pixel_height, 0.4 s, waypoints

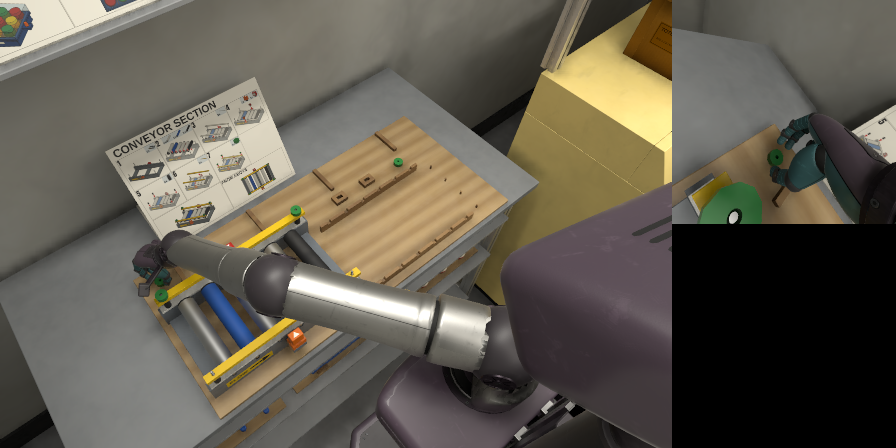R -451 1081 566, -3 100 1, -90 -3 43, 35, tips 15 22 124, 24 72 125, 6 72 125, -10 40 66, -21 39 60. Base. Camera 1130, -1 83 56, 100 1 0

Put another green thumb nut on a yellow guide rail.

R160278034500501500499t500500500i500501501m500500500r500500500l500500500 B500500500
